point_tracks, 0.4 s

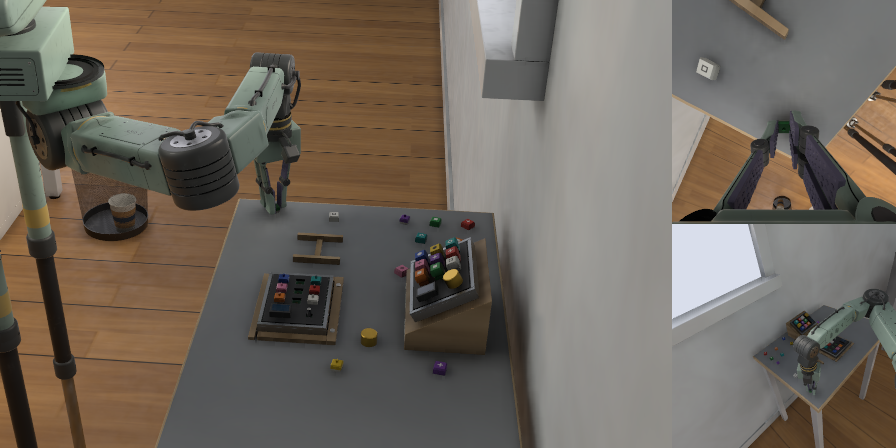R -112 -45 1733, -2 85 53, -89 23 -40, 14. Base. Camera 1694, 2 -85 -52
0: (272.7, 139.2, 1.670)
1: (282.2, 196.2, 1.739)
2: (265.2, 200.2, 1.726)
base: (0.000, 0.000, 0.000)

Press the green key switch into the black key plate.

0: (272.7, 138.4, 1.669)
1: (281.0, 195.7, 1.737)
2: (266.5, 199.1, 1.726)
